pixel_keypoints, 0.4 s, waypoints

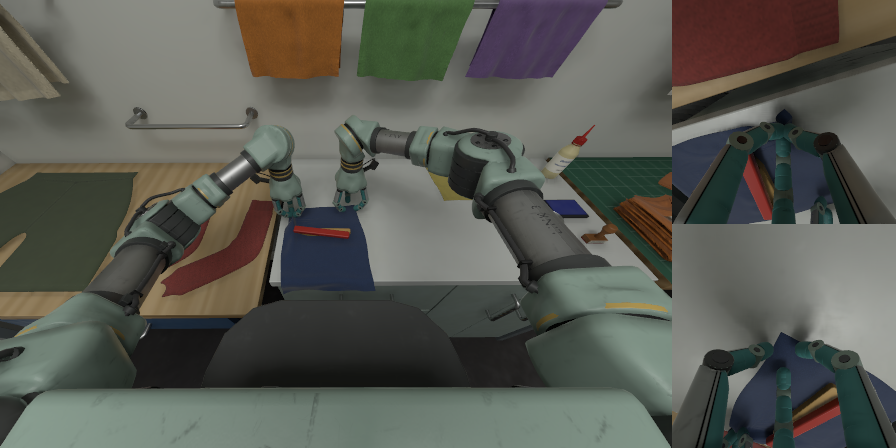R 42 -62 719, 0 62 79, 13 78 -61, 30, tips 0 -23 146, 20 12 147, -20 11 146. L -137 -36 696, 1 62 79, -23 -77 60, 0, tips 0 6 147, 6 -3 147, -9 -6 148. Base. Head 0 52. Camera 969, 0 -62 -79

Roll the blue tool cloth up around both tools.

R514429511511463513513482505t500500500i500500500m500500500 L448436500455475505456487493t500481489i479511485m524514483 B500500500
